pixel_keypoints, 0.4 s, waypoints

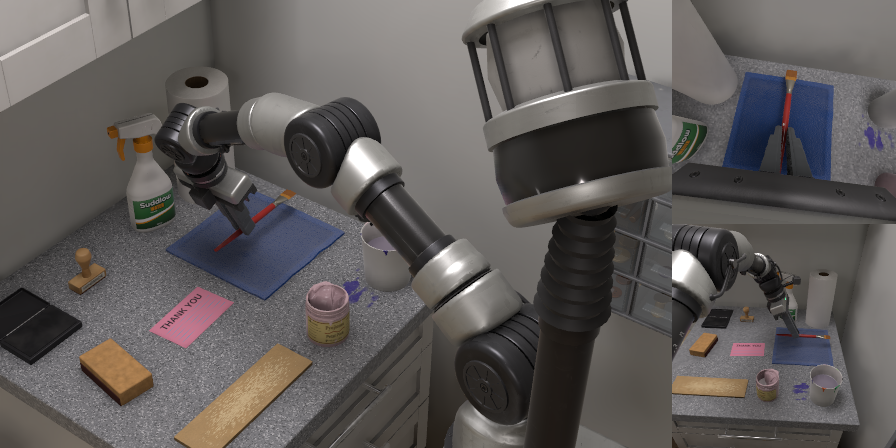R -160 0 1924, 26 50 82, 80 36 -47, 9. Camera 2149, -1 -79 -61

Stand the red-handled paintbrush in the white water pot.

R388399483401457483409470484
